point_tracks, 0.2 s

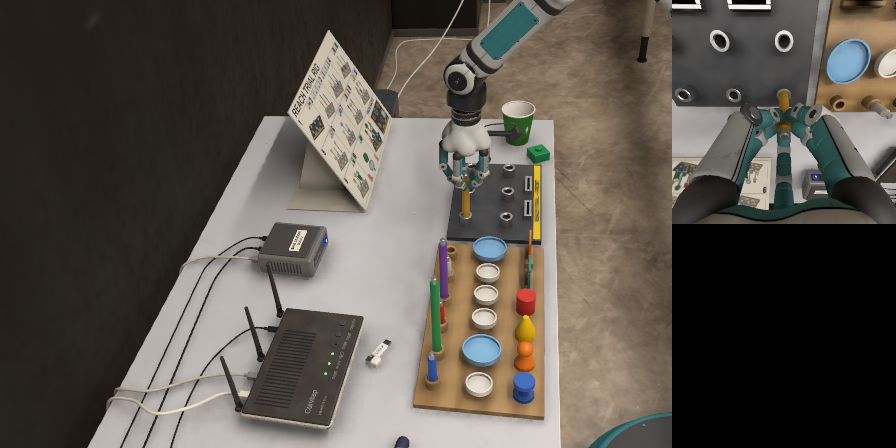R 275 -92 1654, 10 79 61, -91 32 -28, 12, tips 0 -14 146, 13 -4 146, 9 12 146, -9 12 146, -13 -4 146. Base. Camera 1087, -10 -79 -61
0: (465.1, 130.8, 1.581)
1: (471.3, 177.3, 1.658)
2: (458.2, 181.9, 1.649)
3: (0.000, -0.014, 0.146)
4: (0.013, -0.004, 0.146)
5: (0.009, 0.012, 0.146)
6: (-0.009, 0.012, 0.146)
7: (-0.013, -0.004, 0.146)
base: (0.000, 0.000, 0.000)

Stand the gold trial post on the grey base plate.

0: (465.2, 131.2, 1.582)
1: (471.6, 177.6, 1.659)
2: (458.2, 182.4, 1.650)
3: (0.000, -0.014, 0.147)
4: (0.014, -0.004, 0.146)
5: (0.008, 0.012, 0.146)
6: (-0.008, 0.012, 0.146)
7: (-0.014, -0.004, 0.146)
